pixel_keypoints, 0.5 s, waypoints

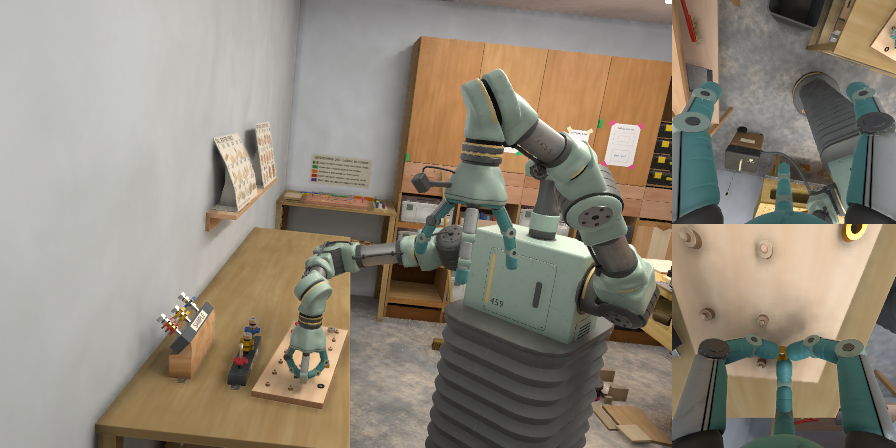R -80 394 1326, -10 97 22, 84 20 -50, 10, tips 0 -15 131, 10 6 130, -10 6 131. L 197 56 800, -10 97 22, -69 -23 69, 142, tips 0 82 147, 71 -41 147, -71 -41 147. Base. Camera 711, 10 -97 -22

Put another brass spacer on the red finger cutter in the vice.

R447610494441674494445679494t500509494i489494491m512493491 L639437500 B500500500
